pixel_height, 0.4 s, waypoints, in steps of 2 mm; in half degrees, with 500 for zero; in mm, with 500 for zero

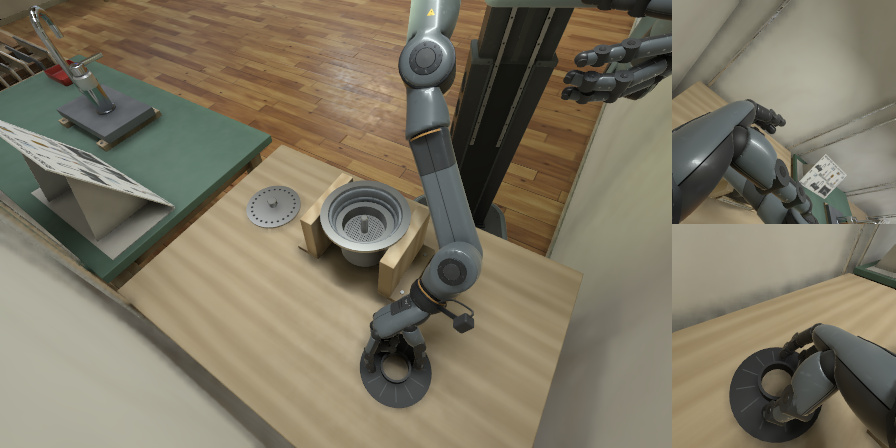R 62 655 170, 3 87 -49, -100 7 6, 46, tips 17 4 124, 27 88 125, 6 44 75, -13 40 67. L 280 193 411, -92 8 38, 35 -26 90, 96, tips 17 13 122, 29 -106 124, 6 -107 125, -18 -107 121. Camera 1434, -6 80 60, 100 7 0

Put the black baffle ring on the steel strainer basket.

R393361390500500500485t500511500i500492500m500500501r500500500 L589030621
